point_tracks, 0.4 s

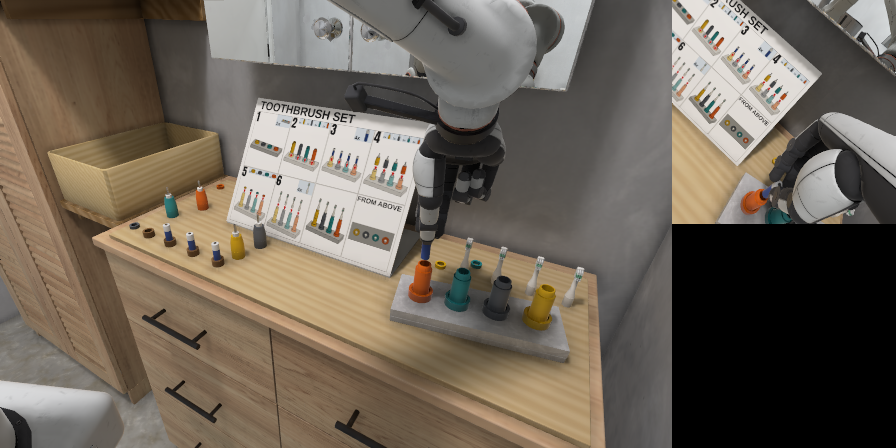R 142 5 573, -2 87 49, 33 -46 83, 3, tips 22 54 176, 34 79 178, 9 76 178, -14 61 80, -31 59 73. Camera 455, 2 -87 -49
0: (441.2, 150.1, 0.514)
1: (427.5, 229.9, 0.564)
2: (429.3, 222.9, 0.582)
3: (0.022, 0.054, 0.176)
4: (0.034, 0.079, 0.178)
5: (0.009, 0.076, 0.178)
6: (-0.014, 0.061, 0.080)
7: (-0.031, 0.059, 0.073)

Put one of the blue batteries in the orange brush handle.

0: (441.1, 151.5, 0.515)
1: (428.2, 230.8, 0.565)
2: (429.8, 224.6, 0.582)
3: (0.022, 0.059, 0.175)
4: (0.033, 0.075, 0.177)
5: (0.009, 0.074, 0.178)
6: (-0.014, 0.060, 0.082)
7: (-0.030, 0.058, 0.075)
